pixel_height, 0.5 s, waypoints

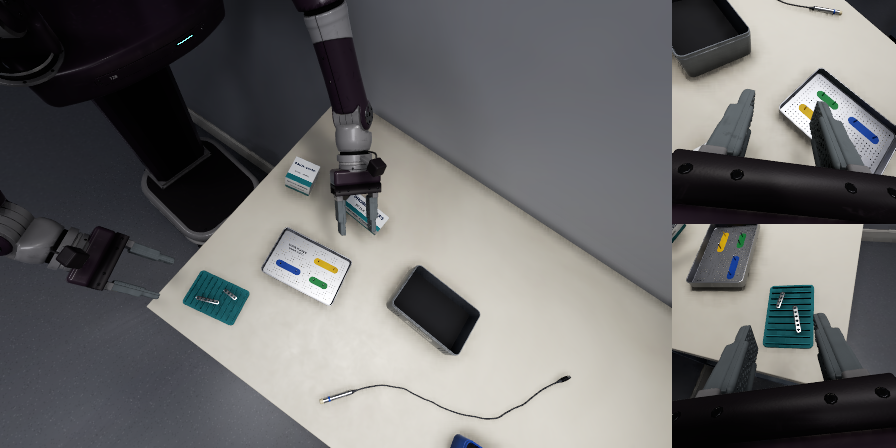R -237 619 110, 80 57 -18, -22 0 -98, 55. L 138 611 225, 14 58 -80, -98 0 -18, 55. Camera 726, 14 93 35, 99 -15 0

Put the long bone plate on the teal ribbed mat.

done
